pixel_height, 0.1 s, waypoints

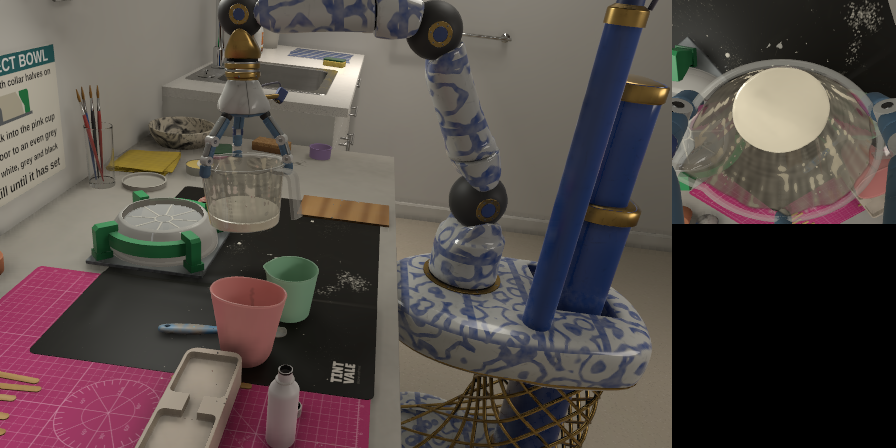R -128 339 967, 8 99 -10, 33 -12 -94, 142, tips 0 -80 146, 66 38 147, -76 43 143. Base. Camera 549, 4 41 91, 99 -10 0

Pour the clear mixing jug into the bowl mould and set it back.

R224160214496527496490t499533505i454473501m545476507 B500500500
